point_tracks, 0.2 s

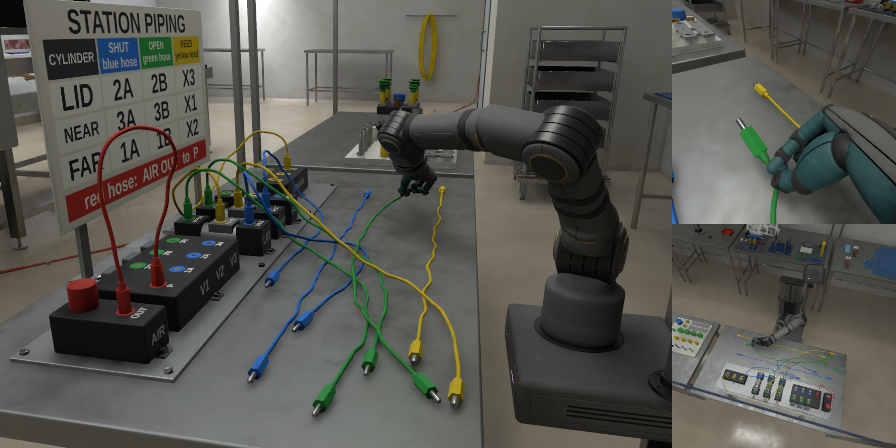R 152 -65 1246, -31 57 76, 93 3 36, 0, tips 10 36 96, 17 28 95, 5 36 63. Base. Camera 357, 0 -95 -31
0: (431.6, 155.2, 1.154)
1: (402.8, 192.1, 1.242)
2: (411.2, 192.6, 1.249)
3: (0.010, 0.036, 0.096)
4: (0.017, 0.028, 0.095)
5: (0.005, 0.036, 0.063)
base: (0.000, 0.000, 0.000)

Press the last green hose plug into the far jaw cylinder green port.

0: (431.5, 159.2, 1.157)
1: (390.6, 195.2, 1.235)
2: (422.8, 196.8, 1.262)
3: (0.014, 0.000, 0.100)
4: (0.012, 0.101, 0.098)
